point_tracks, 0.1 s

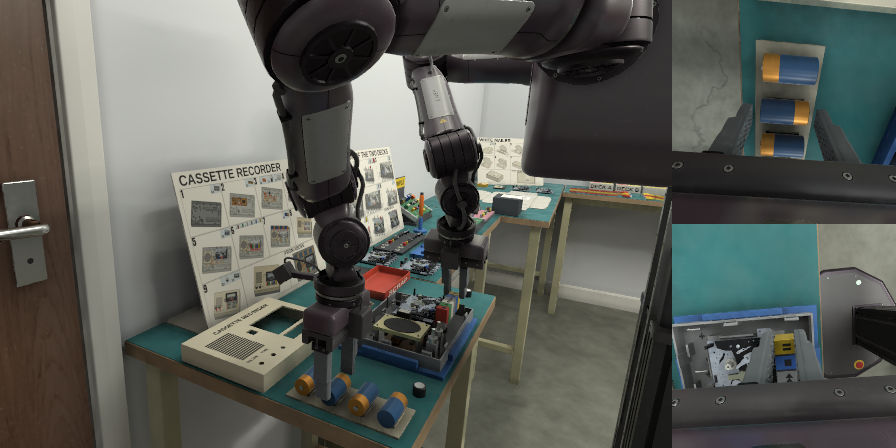R 236 130 886, 11 88 46, 87 13 -47, 19. L 0 219 640, -3 97 24, 49 -20 85, 61. Base. Camera 1183, 3 -97 -24
0: (454.9, 236.3, 0.831)
1: (444.4, 286.8, 0.895)
2: (464.1, 290.8, 0.877)
10: (337.6, 298.2, 0.611)
11: (348.2, 362.8, 0.675)
12: (320.3, 390.6, 0.606)
base: (0.000, 0.000, 0.000)

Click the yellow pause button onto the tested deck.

0: (454.9, 236.6, 0.831)
1: (449.2, 288.1, 0.891)
2: (459.3, 290.1, 0.881)
10: (337.6, 299.2, 0.612)
11: (348.0, 363.7, 0.675)
12: (320.1, 391.5, 0.606)
